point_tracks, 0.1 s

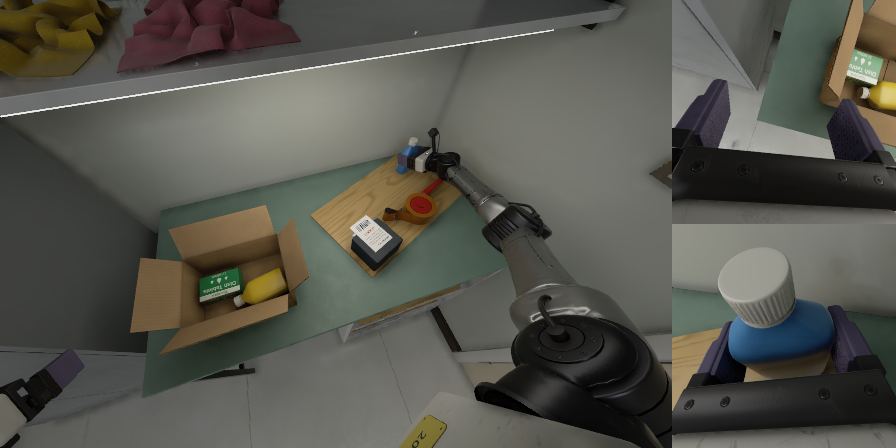R 287 -276 892, -59 -44 68, 78 -53 33, 74. L -465 239 339, -30 -12 95, 90 -38 24, 94. Base. Camera 698, 0 -53 -85
0: (433.8, 161.5, 0.810)
1: (398.9, 158.9, 0.876)
2: (414.9, 148.7, 0.907)
10: (-91.5, 474.8, 0.225)
11: (71.8, 361.4, 0.353)
12: (-20.2, 402.5, 0.326)
base: (0.000, 0.000, 0.000)

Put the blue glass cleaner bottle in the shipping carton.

0: (434.1, 161.0, 0.807)
1: (400.4, 157.6, 0.876)
2: (414.0, 149.0, 0.902)
10: (-92.1, 475.2, 0.225)
11: (71.6, 361.6, 0.352)
12: (-20.5, 402.8, 0.325)
